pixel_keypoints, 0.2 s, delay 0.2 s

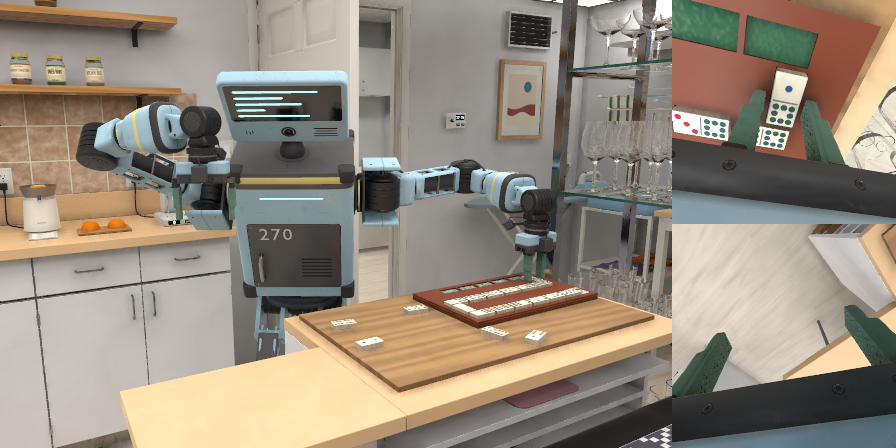R -298 -22 1252, 1 98 18, 100 0 -2, 110. L 551 143 1526, 1 98 19, 87 -10 48, 36. Base. Camera 470, -1 -98 -18

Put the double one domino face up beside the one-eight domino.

R367406500 L691503480697566480679570481 B500500500
